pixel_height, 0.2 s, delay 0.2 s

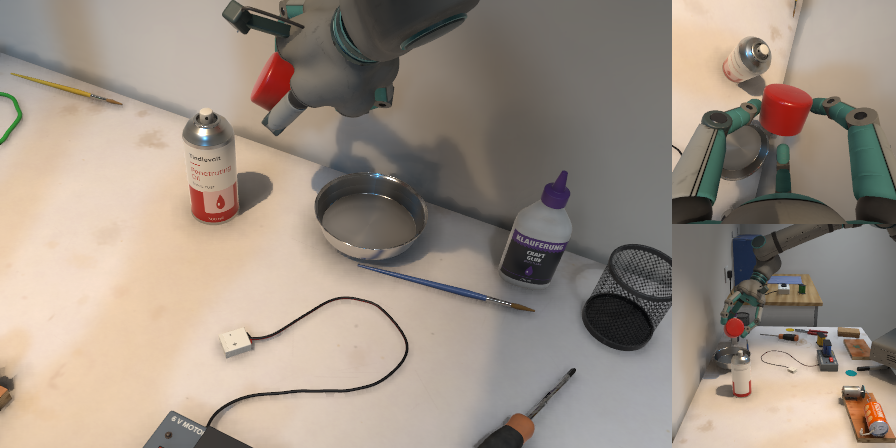R -15 395 632, -30 72 62, 57 -39 72, 79, tips 0 -45 187, 44 25 182, -46 25 178. Camera 601, 4 69 72, 100 -6 0

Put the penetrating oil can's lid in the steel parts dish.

R331098200487494466485t500509499i490490497m500500500
